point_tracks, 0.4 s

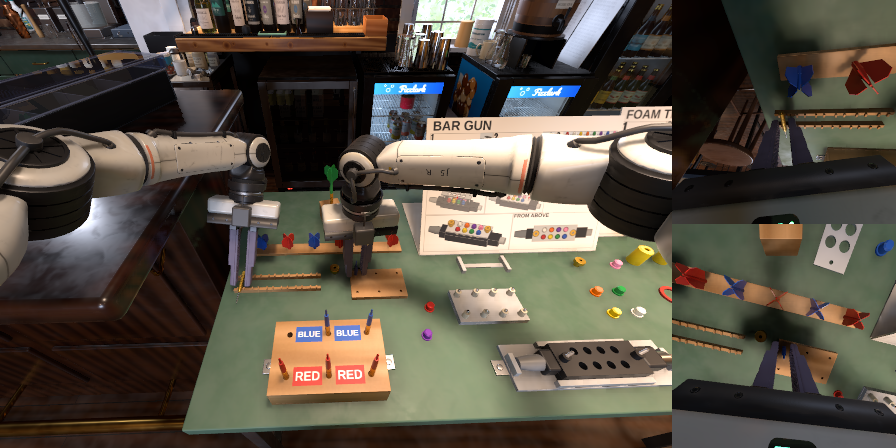R 42 95 582, 0 72 69, 99 -9 9, 20. L -196 113 569, -13 97 22, 98 10 14, 17. Base. Camera 1350, 0 -72 -69
0: (358.0, 227.2, 0.499)
1: (345.5, 268.5, 0.580)
2: (364.3, 266.5, 0.584)
10: (244.0, 221.4, 0.542)
11: (249.6, 278.0, 0.572)
12: (231.4, 276.7, 0.567)
base: (0.000, 0.000, 0.000)

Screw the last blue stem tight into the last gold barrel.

0: (358.6, 227.2, 0.499)
1: (350.2, 268.0, 0.581)
2: (359.7, 267.0, 0.583)
10: (243.9, 221.3, 0.542)
11: (245.5, 277.6, 0.570)
12: (235.5, 276.9, 0.568)
